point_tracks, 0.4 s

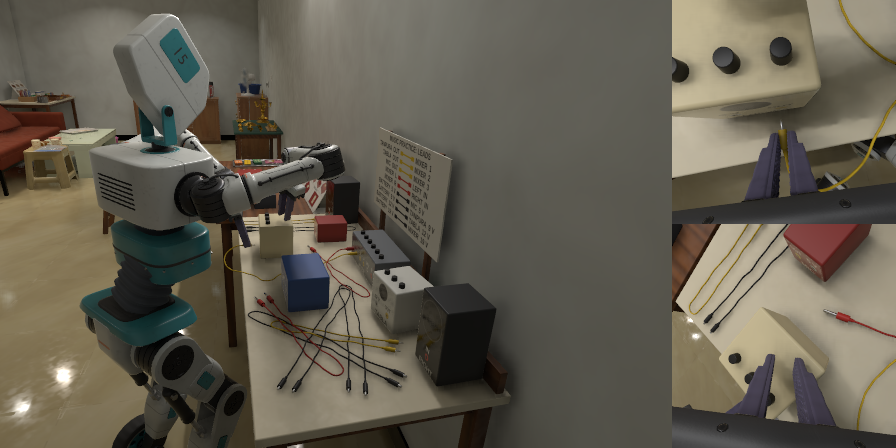R -193 -35 1552, -19 73 65, 67 58 -46, 26. L -335 72 1563, 22 89 40, 19 36 -91, 11. Base. Camera 696, 4 -93 -36
0: (287.1, 188.2, 1.474)
1: (279.7, 210.1, 1.563)
2: (287.1, 217.1, 1.542)
10: (235.8, 213.3, 1.515)
11: (245.8, 243.7, 1.549)
12: (245.8, 240.4, 1.577)
base: (0.000, 0.000, 0.000)

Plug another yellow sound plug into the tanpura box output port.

0: (287.0, 194.5, 1.482)
1: (279.7, 215.9, 1.571)
2: (287.1, 222.9, 1.550)
10: (240.8, 213.4, 1.515)
11: (250.9, 243.1, 1.554)
12: (250.9, 241.0, 1.572)
